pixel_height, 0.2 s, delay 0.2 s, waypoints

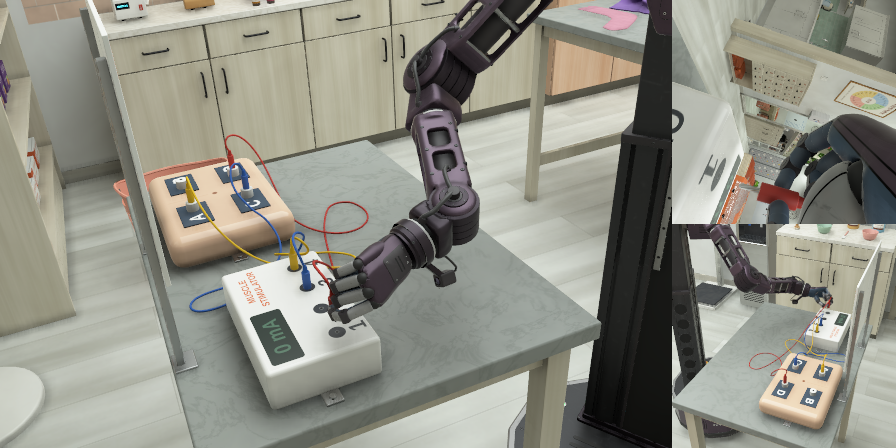R -52 478 647, -91 40 7, -14 -14 -98, 2, tips 14 27 90, 17 46 92, 5 38 53, -8 36 47, -18 35 43. Base. Camera 582, -4 49 87, 100 9 0

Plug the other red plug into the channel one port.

R327316085496500501498t501507497i500492495m500500500r500499500l501499501 B500500500
